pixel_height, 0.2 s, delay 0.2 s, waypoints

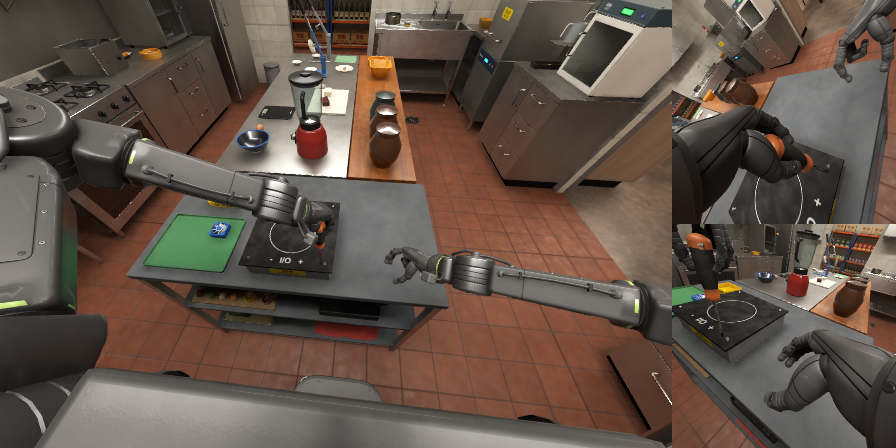R 152 548 275, -52 85 -7, -15 -1 99, 44, tips 12 11 104, 20 67 105, 5 68 105, -8 34 55, -18 33 50. L -38 464 335, -3 100 -2, -65 -4 -75, 24, tips 13 -19 104, 21 -54 105, 5 -58 105, -9 -36 47, -18 -35 43. Base. Head 6 51. Camera 721, 0 78 62, 100 0 0

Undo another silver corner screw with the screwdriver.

R392269173500500500501t500500500i500500500m500500500r500500500l500500500 L320232259501584497486t501480494i499507498m500511495r501502500l501501501 B501500500
